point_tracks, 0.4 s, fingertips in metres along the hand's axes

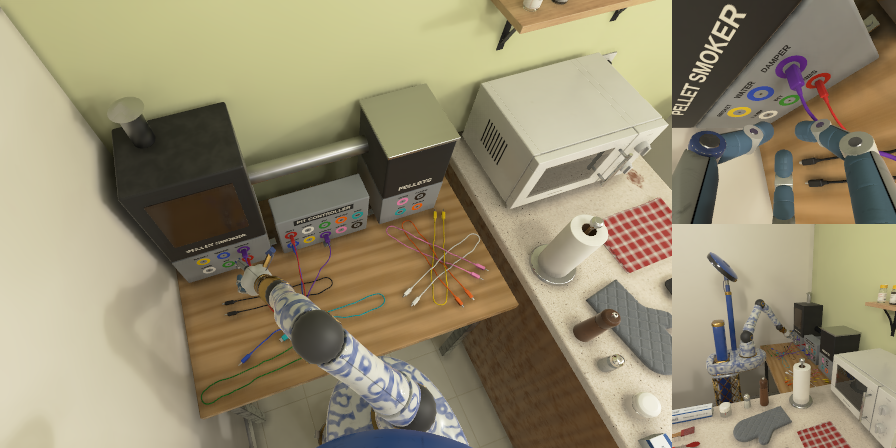R -282 144 1280, -55 -14 82, 46 77 44, 24, tips 0 -20 147, 18 10 147, -17 10 147. Base. Camera 1335, -1 -49 -87
0: (258.2, 280.4, 1.182)
1: (238.3, 265.1, 1.271)
2: (246.4, 275.4, 1.290)
3 thumb: (0.000, -0.020, 0.147)
4 index: (0.018, 0.010, 0.147)
5 middle: (-0.017, 0.010, 0.147)
base: (0.000, 0.000, 0.000)

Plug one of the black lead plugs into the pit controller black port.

0: (264.8, 282.3, 1.197)
1: (237.7, 275.1, 1.273)
2: (247.7, 283.3, 1.296)
5 middle: (-0.018, 0.010, 0.146)
